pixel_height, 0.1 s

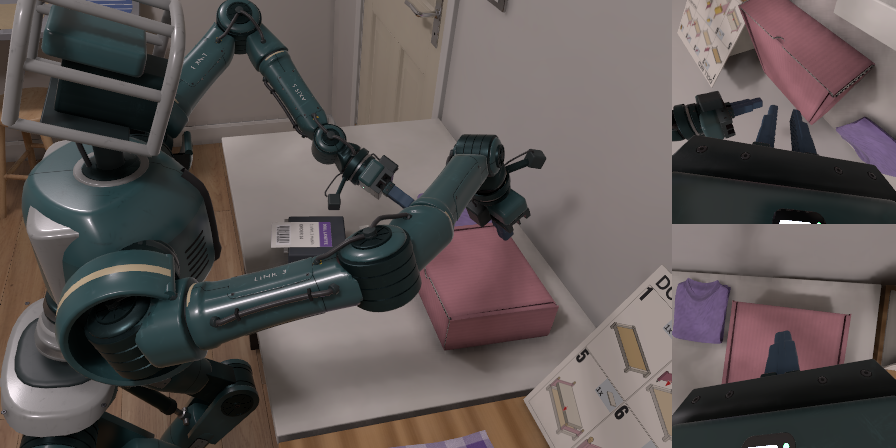R 316 673 858, 42 88 24, 52 -2 -85, 0. L 173 690 935, 81 40 -44, 9 66 75, 19. Base. Camera 830, 2 61 79, 100 -3 0

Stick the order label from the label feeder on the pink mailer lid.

R504230160501500499500 L413206142488487504500 B500500500
